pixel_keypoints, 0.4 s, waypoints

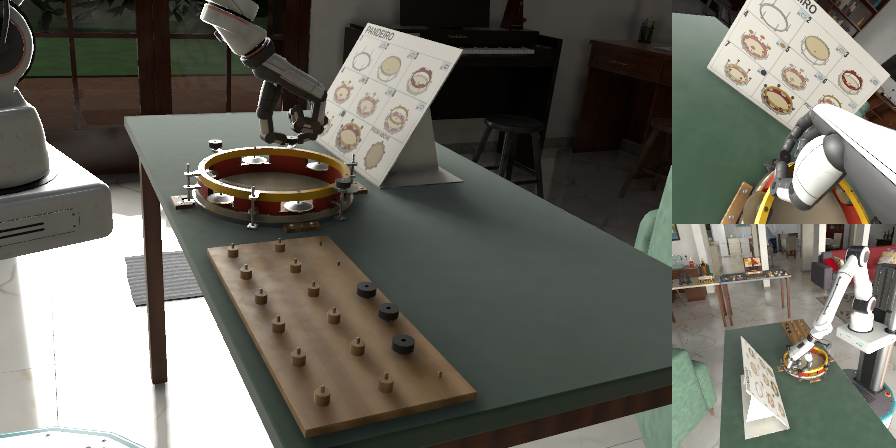R -87 -156 1339, -6 92 38, 91 -11 39, 8, tips 25 45 154, 25 87 156, 9 62 103, -14 57 92, -30 56 82. Base. Camera 426, 6 -92 -38

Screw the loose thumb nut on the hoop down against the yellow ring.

R458292500450381505460383496t500508497i501492497m500499493r499500494l500502495 B500500500
